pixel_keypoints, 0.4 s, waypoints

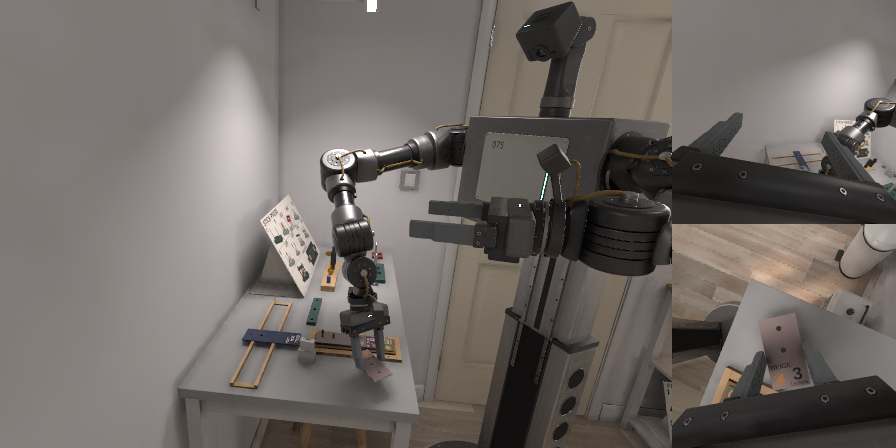R 80 316 821, 12 99 1, -86 11 -51, 51. L 126 -9 475, -90 -10 41, 43 -25 87, 110. Base. Camera 593, 5 -96 -29

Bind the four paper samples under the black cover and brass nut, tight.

R527613534538687508512687546 L691502501
